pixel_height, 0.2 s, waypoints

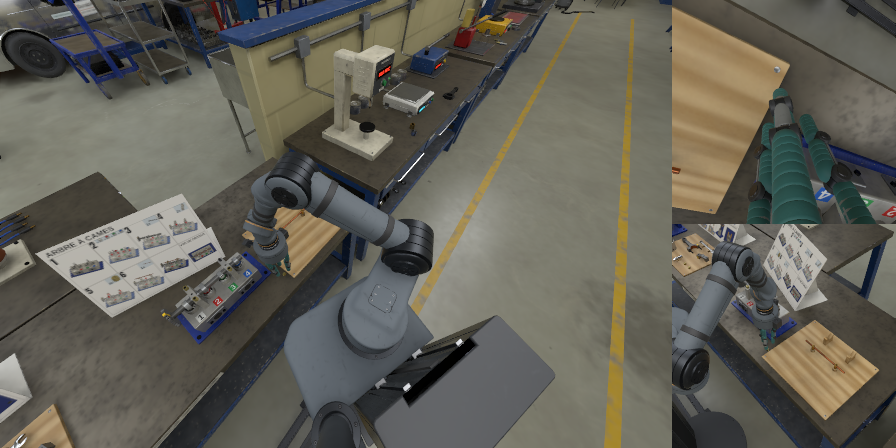R -210 802 363, 0 100 0, 51 0 -86, 34. Base. Camera 854, 0 81 58, 100 0 0

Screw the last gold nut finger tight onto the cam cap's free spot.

R280271033 B500500500
